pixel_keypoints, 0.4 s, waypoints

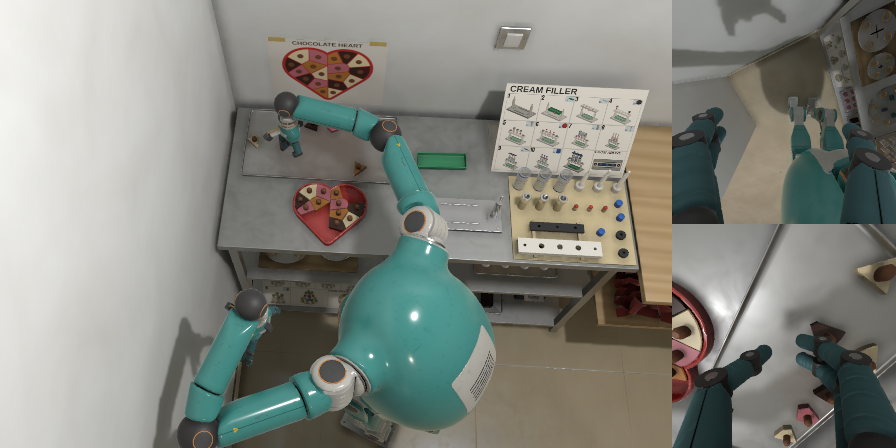R -141 -240 2113, 0 44 90, -51 -77 38, 26, tips 0 -22 145, 12 21 147, -12 21 147. L -189 281 1685, 0 44 90, 50 -78 38, 126, tips 0 75 145, 12 -74 147, -12 -74 147. Base. Camera 2661, 0 -44 -90

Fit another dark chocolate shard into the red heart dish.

R445336516452378515444359516t500500500i500501500m500500500 L420642500440628500409700500 B500500500
